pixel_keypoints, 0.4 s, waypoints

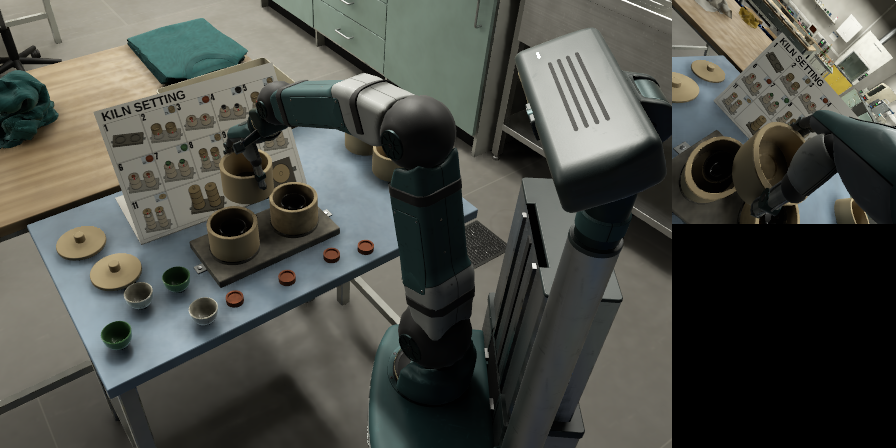R -181 -110 1343, 0 74 67, -62 -53 59, 96, tips 15 -9 123, 21 110 122, 4 106 125. Base. Camera 1006, 0 -75 -66

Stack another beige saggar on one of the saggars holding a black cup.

R385375486408467490376431483t497519502i499477505m500483501
